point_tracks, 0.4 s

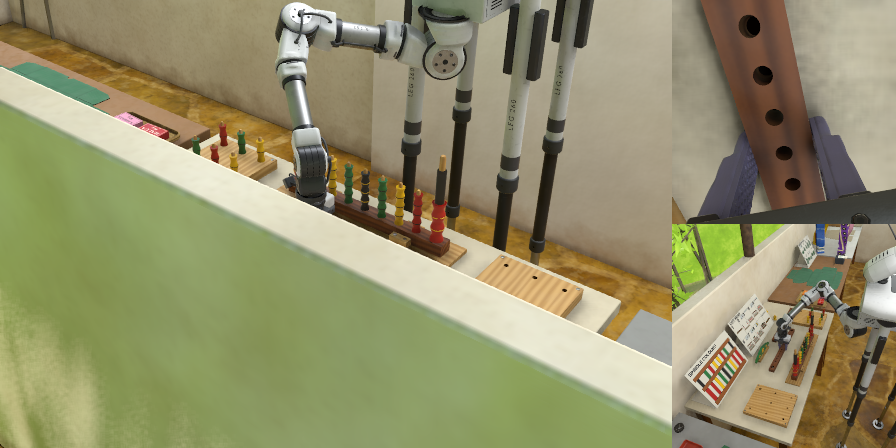R -55 49 1914, 0 82 57, 62 -44 64, 38. Base. Camera 1139, 0 -82 -57
0: (310.3, 200.7, 1.847)
1: (303.1, 249.9, 1.896)
2: (319.1, 238.5, 1.933)
base: (0.000, 0.000, 0.000)

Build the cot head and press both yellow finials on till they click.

0: (310.6, 193.2, 1.836)
1: (308.6, 239.1, 1.898)
2: (314.2, 235.2, 1.911)
